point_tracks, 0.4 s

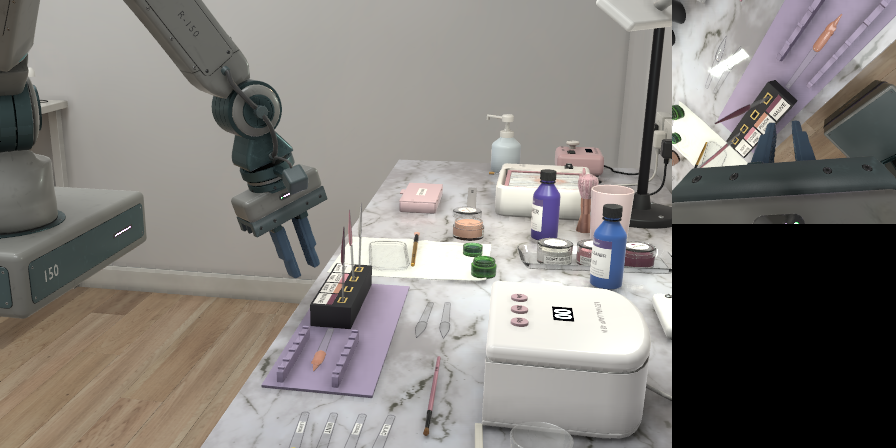R -46 52 1069, 29 87 40, -80 45 -40, 20. Base. Camera 440, -1 -96 -28
0: (272.3, 181.8, 1.021)
1: (313.0, 254.6, 1.077)
2: (288.7, 268.7, 1.061)
base: (0.000, 0.000, 0.000)

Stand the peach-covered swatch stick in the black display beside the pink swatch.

0: (278.6, 216.7, 0.939)
1: (311.2, 284.7, 1.017)
2: (280.7, 293.1, 1.013)
